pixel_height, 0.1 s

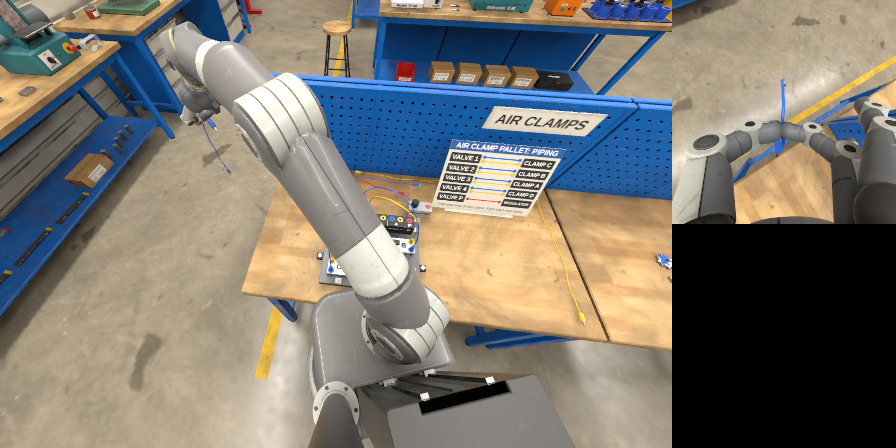R -421 474 700, -37 83 41, 65 -8 75, 0, tips 0 -14 159, 30 94 177, 0 6 162, -30 95 177. Base. Camera 890, 0 85 52, 100 0 0

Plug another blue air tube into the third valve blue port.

R202115417501500501501t500516489i500499500m500475481r500499500 B500500500
